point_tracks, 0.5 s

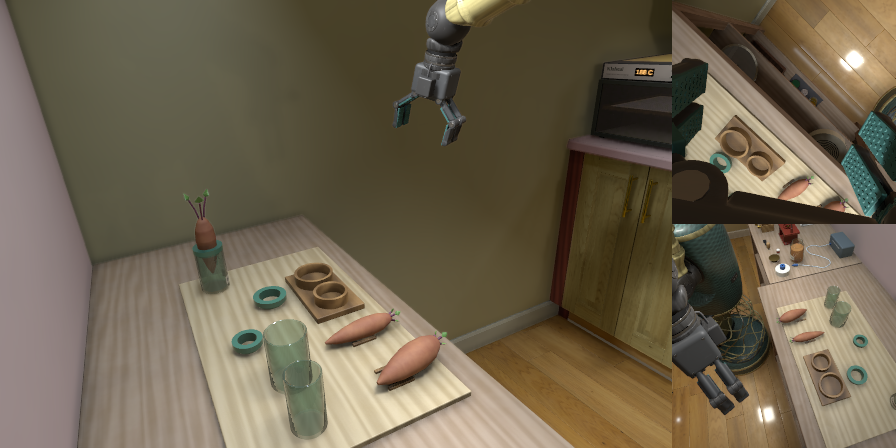R 195 -200 982, -10 83 56, 76 42 -49, 112. Camera 532, -7 -92 -39
0: (434.9, 78.2, 0.916)
1: (398.1, 123.6, 1.015)
2: (449.4, 142.6, 0.950)

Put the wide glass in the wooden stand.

0: (409.7, 105.3, 0.911)
1: (378.0, 147.8, 1.015)
2: (410.1, 172.2, 0.917)
